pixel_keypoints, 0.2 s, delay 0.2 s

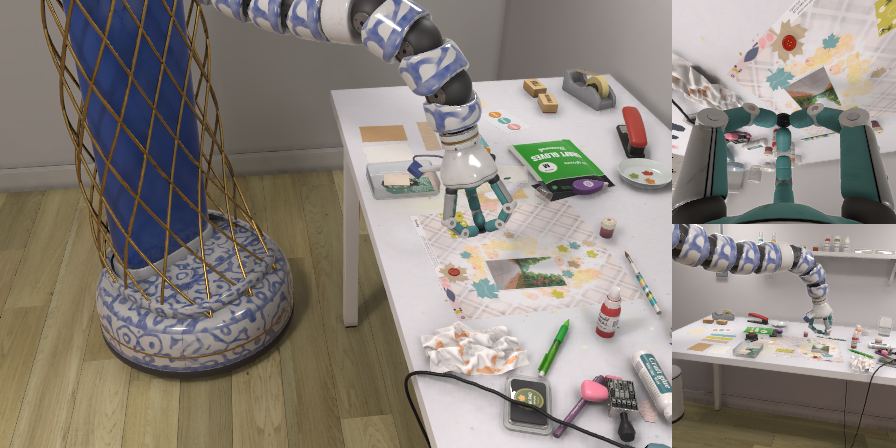R 236 11 1221, 29 88 37, 84 -42 35, 15, tips 0 -17 132, 14 8 131, -12 6 132. Camera 1547, 0 -83 -56

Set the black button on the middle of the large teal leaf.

R636411486648520484663509481t500500500i498499499m501499500
